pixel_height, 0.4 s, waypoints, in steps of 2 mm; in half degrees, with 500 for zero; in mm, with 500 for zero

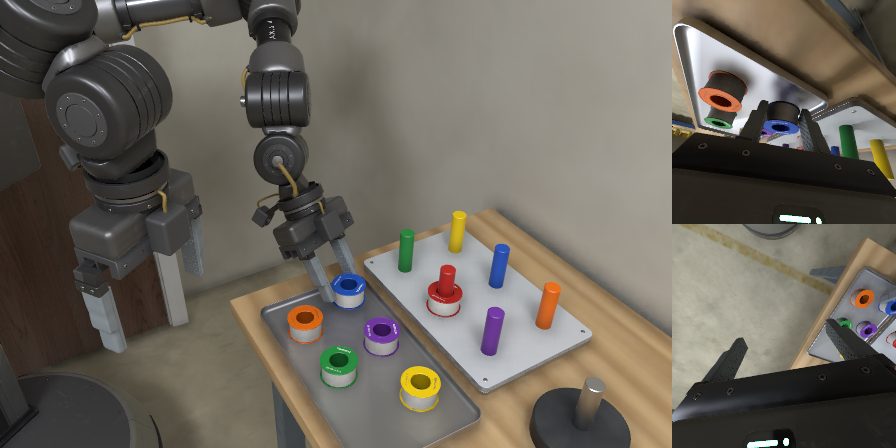R -178 408 452, 0 100 0, 44 0 90, 110. L 4 599 692, 39 86 -34, 66 0 75, 44. Camera 1366, 0 58 82, 100 0 0

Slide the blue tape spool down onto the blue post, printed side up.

R155297479 L369242419500504500497
